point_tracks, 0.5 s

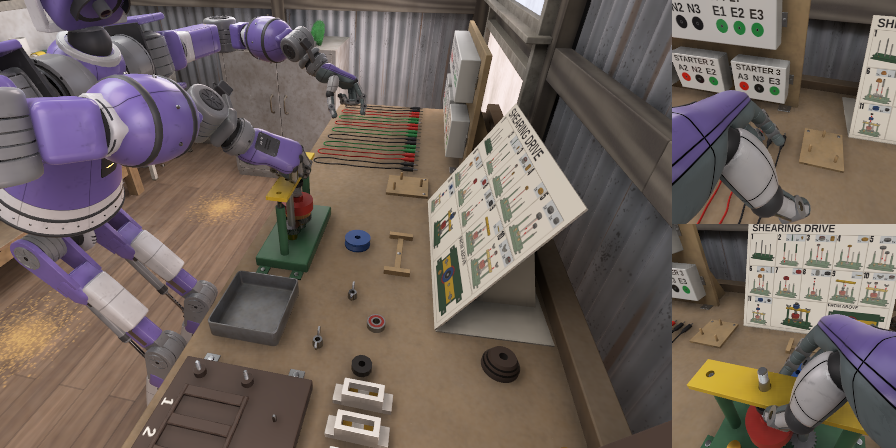R -88 -103 775, 12 37 92, 98 12 -17, 21, tips 16 22 124, 16 71 125, 6 45 63, -10 43 56. L 34 -302 1037, 16 99 2, -96 17 -24, 43, tips 15 -7 124, 15 -86 125, 7 -44 74, -10 -40 66. Base. Camera 529, 0 -82 -58
0: (275.6, 137.8, 0.664)
1: (281.4, 170.9, 0.779)
2: (300.9, 172.9, 0.772)
3: (0.016, 0.022, 0.124)
4: (0.016, 0.071, 0.125)
5: (0.006, 0.045, 0.063)
6: (-0.010, 0.043, 0.056)
10: (340.2, 66.4, 1.034)
11: (336.4, 112.0, 1.030)
12: (358.6, 109.7, 1.045)
13: (0.015, -0.007, 0.124)
14: (0.015, -0.086, 0.125)
15: (0.007, -0.044, 0.074)
16: (-0.010, -0.040, 0.066)
base: (0.000, 0.000, 0.000)

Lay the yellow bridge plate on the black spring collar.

0: (276.4, 147.0, 0.674)
1: (285.6, 178.7, 0.787)
2: (297.5, 180.1, 0.782)
3: (0.019, 0.044, 0.118)
4: (0.018, 0.049, 0.119)
5: (0.006, 0.045, 0.062)
10: (340.2, 66.6, 1.035)
11: (336.3, 112.2, 1.030)
12: (358.5, 109.9, 1.045)
16: (-0.010, -0.040, 0.065)
